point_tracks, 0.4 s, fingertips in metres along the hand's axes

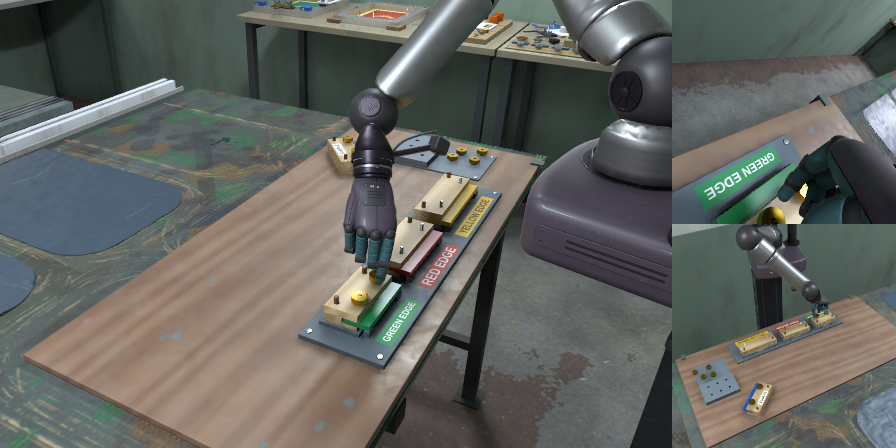R 66 67 948, -2 86 50, -2 50 -86, 19, tips 15 23 124, 15 71 126, 6 43 74, -10 40 66, -21 39 60. Base. Camera 602, 1 -87 -50
0: (382.7, 197.4, 0.888)
1: (377.5, 259.2, 0.965)
2: (378.5, 273.5, 0.932)
3 thumb: (0.015, 0.023, 0.124)
4 index: (0.015, 0.071, 0.126)
5 middle: (0.006, 0.043, 0.074)
6 ring: (-0.010, 0.040, 0.066)
7 little: (-0.021, 0.039, 0.060)
base: (0.000, 0.000, 0.000)

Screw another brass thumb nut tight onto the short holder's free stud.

0: (380.2, 204.5, 0.895)
1: (365.8, 268.2, 0.965)
2: (387.0, 276.8, 0.945)
5 middle: (0.006, 0.044, 0.074)
